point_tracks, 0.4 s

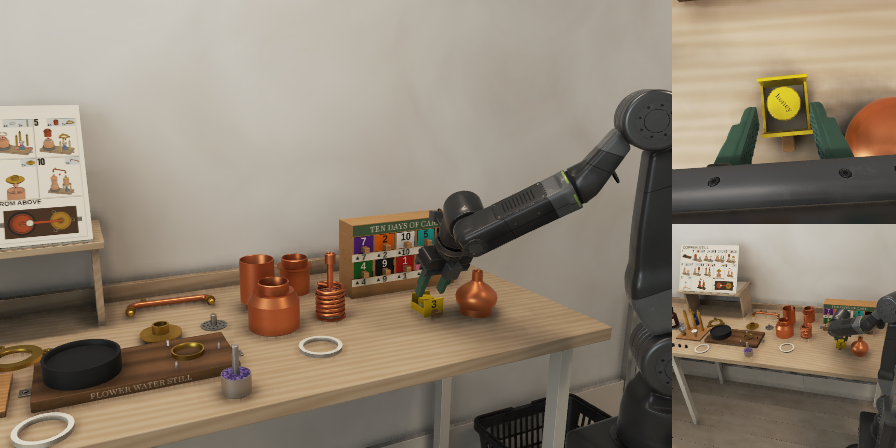R 212 145 1325, -20 74 64, 92 -9 39, 46. Base. Camera 506, 0 -97 -23
0: (447.0, 249.9, 1.247)
1: (417.1, 289.8, 1.312)
2: (442.1, 285.9, 1.338)
base: (0.000, 0.000, 0.000)

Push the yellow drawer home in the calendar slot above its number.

0: (442.1, 258.1, 1.265)
1: (413.0, 297.2, 1.329)
2: (437.8, 293.1, 1.355)
